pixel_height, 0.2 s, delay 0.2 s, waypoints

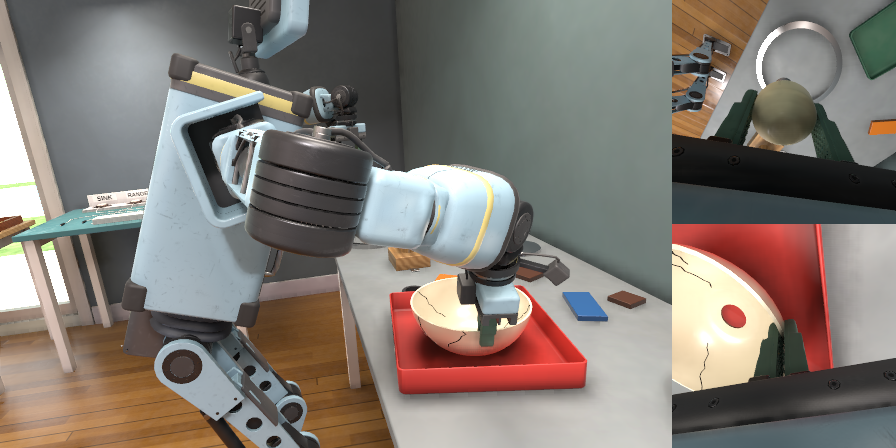R 200 364 589, 1 97 24, -8 24 -97, 4. L 30 170 1383, -1 100 0, 89 1 46, 55. Base. Camera 438, -3 26 96, 100 10 0

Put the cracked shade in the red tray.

R485337070498500501518 L349161270501501500496 B501501500
